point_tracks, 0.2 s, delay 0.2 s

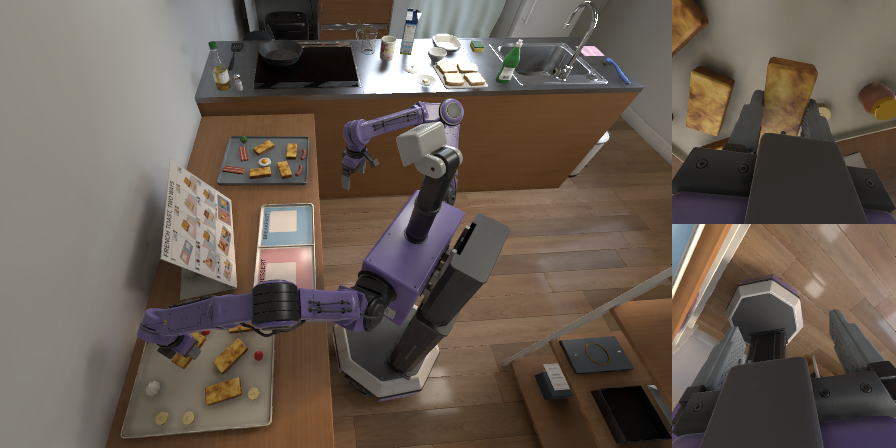R 66 -175 1207, -2 60 80, 57 -65 50, 94. L -432 368 928, -3 60 80, -89 -37 25, 42. Base. Camera 1044, 2 -60 -80
0: (354.6, 152.6, 1.110)
1: (344.0, 185.9, 1.178)
2: (360.3, 168.6, 1.235)
10: (172.0, 335.8, 0.832)
11: (179.7, 343.5, 0.936)
12: (196.2, 353.5, 0.921)
base: (0.000, 0.000, 0.000)

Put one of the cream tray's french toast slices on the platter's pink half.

0: (354.7, 152.5, 1.111)
1: (344.1, 185.7, 1.178)
2: (360.4, 168.5, 1.235)
10: (207.8, 305.4, 0.875)
11: (214.4, 313.3, 0.985)
12: (225.1, 327.7, 0.959)
